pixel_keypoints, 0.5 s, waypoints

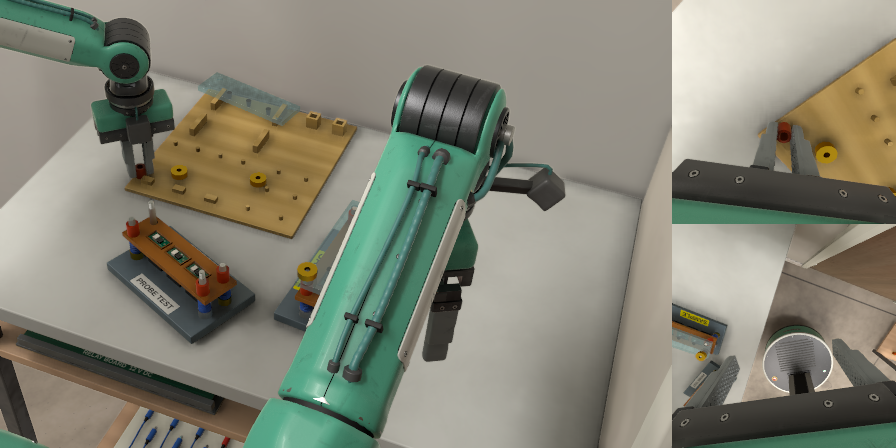R 79 70 836, -5 73 68, 15 68 -72, 110. L -305 -90 1385, -5 73 68, 92 -23 31, 16. Base. Camera 917, 5 -73 -68

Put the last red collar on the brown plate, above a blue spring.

R598467500 L295307491314399491293405492 B500500500
